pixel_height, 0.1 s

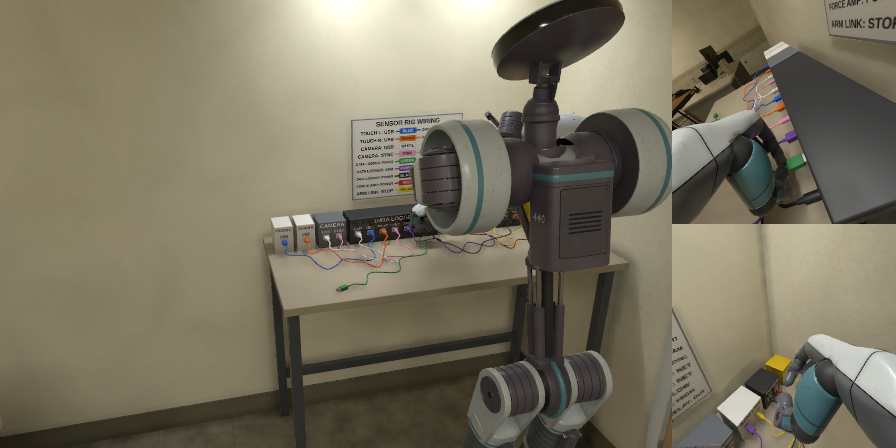R 592 492 1867, -21 82 53, 87 -9 48, 4, tips 24 41 133, 26 76 135, 9 54 93. L 320 780 1910, 3 100 8, 95 -5 31, 0, tips 24 -46 133, 28 -65 136, 9 -56 80. Base. Camera 817, -1 36 93, 100 2 0

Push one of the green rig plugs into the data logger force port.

R503161325500500500501t500500500i500500500m500500499 L422232037t502492496i501507496m500500501 B500500500
